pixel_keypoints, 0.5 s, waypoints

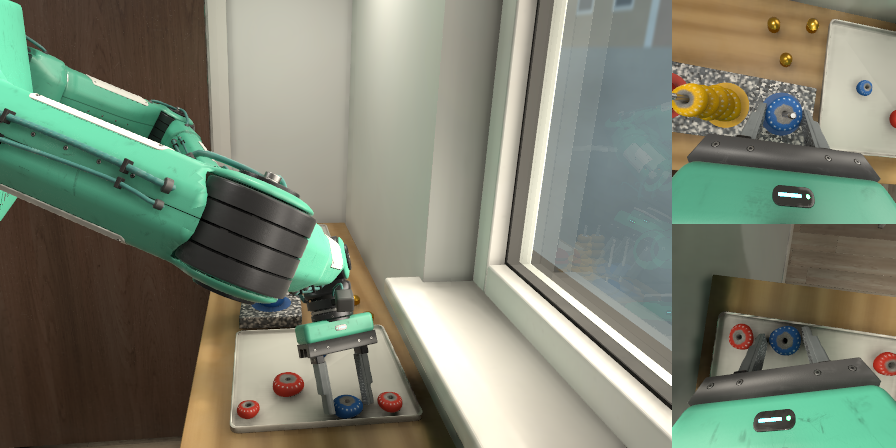R 18 260 812, 19 97 -16, -90 10 -42, 52. L -132 108 1094, 48 82 31, 10 29 -95, 51. Base. Camera 516, 2 -95 -30

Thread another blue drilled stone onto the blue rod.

R496643501 L401517504433599508433581499 B500500500
